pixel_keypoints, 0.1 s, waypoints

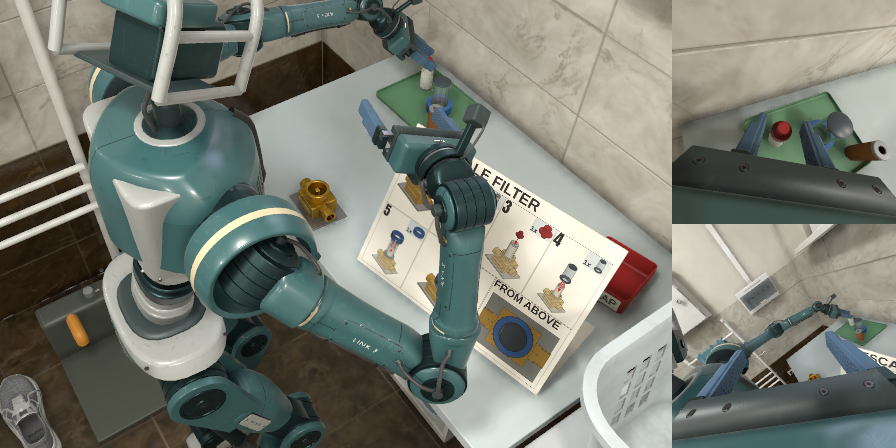R 97 -159 1037, -30 -64 70, 91 3 41, 110. L 220 -391 1706, 74 43 51, 1 76 -65, 47. Base. Camera 1134, 0 -65 -76

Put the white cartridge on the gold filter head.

R599408501 L560225513596280513593254513 B500500500
